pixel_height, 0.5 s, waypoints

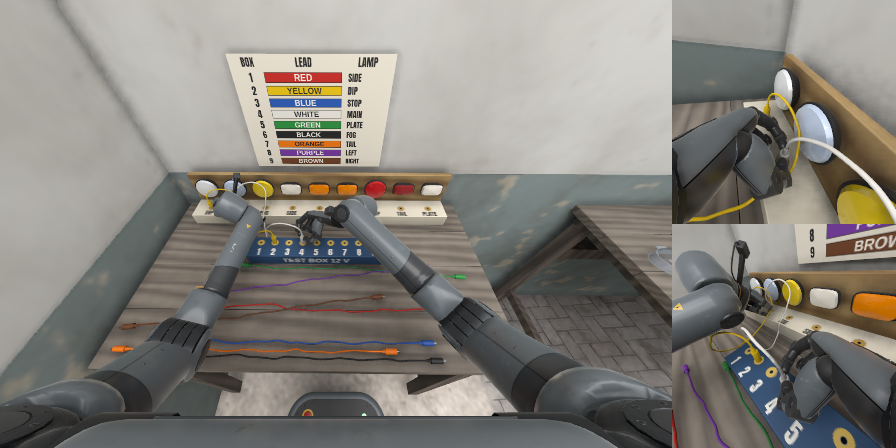R -108 561 434, -58 70 -42, -49 11 86, 0, tips 15 36 107, 25 59 109, 6 45 63, -14 43 56. L -360 569 600, 17 71 69, 98 -14 -10, 0, tips 15 -35 107, 25 -58 109, 6 -45 63, -14 -43 57. Base. Head 0 49. Camera 631, 0 75 66, 100 0 0

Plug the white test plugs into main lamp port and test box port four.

R302240054499500499500t506521488i498480485m500500500r500500500 L238207042498500499499t505479488i498521485m500500500r500499500 B500500500 E501500
